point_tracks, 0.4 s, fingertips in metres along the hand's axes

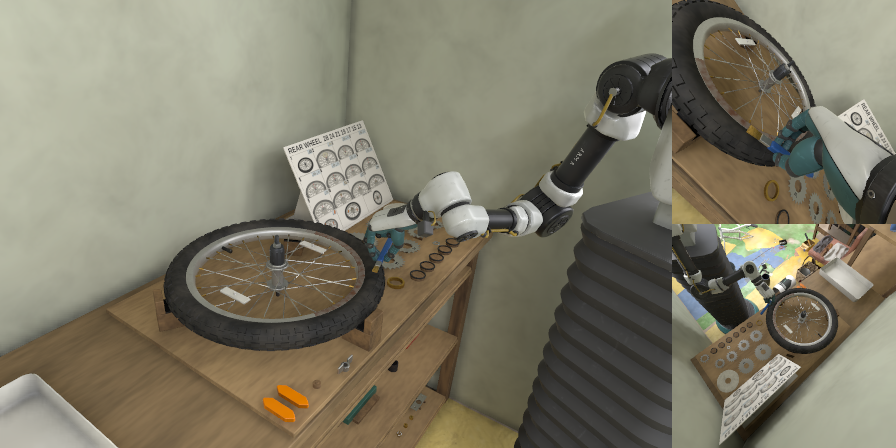R 102 70 1073, -9 78 62, -93 -28 23, 8, tips 15 33 124, 24 56 125, 7 57 125, -10 43 56, -22 42 51. Base. Camera 1477, 4 -89 -45
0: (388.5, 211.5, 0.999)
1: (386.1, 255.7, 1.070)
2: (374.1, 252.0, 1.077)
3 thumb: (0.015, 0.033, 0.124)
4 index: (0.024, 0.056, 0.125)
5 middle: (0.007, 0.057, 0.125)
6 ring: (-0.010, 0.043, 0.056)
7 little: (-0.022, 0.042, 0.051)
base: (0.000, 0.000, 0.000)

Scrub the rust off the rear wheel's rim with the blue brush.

0: (403.5, 218.2, 1.024)
1: (400.6, 264.4, 1.084)
2: (392.7, 261.3, 1.092)
3 thumb: (0.018, 0.055, 0.116)
4 index: (0.021, 0.044, 0.121)
5 middle: (0.006, 0.047, 0.120)
7 little: (-0.021, 0.041, 0.052)
